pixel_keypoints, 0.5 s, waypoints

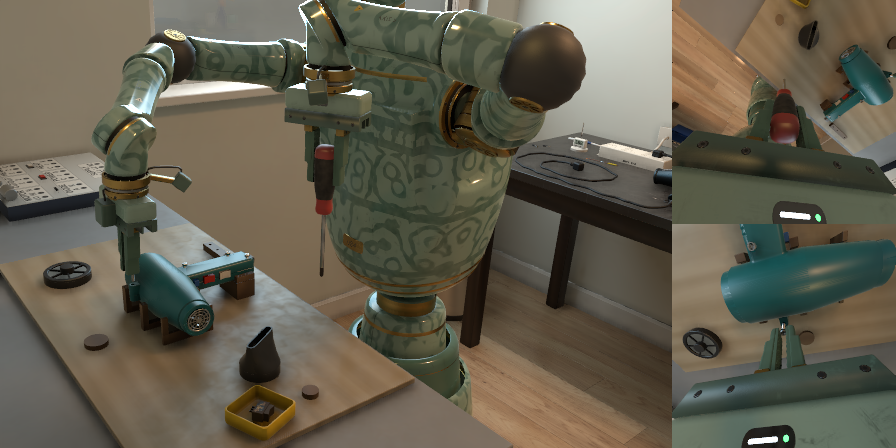R -326 64 1069, -8 92 38, 62 34 -71, 8. L -15 -71 964, -4 93 37, -92 -18 34, 29. Base. Camera 586, 4 -93 -37

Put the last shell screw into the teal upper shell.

R293459502292560501298568504 L492299500482423495496425505 B500500500
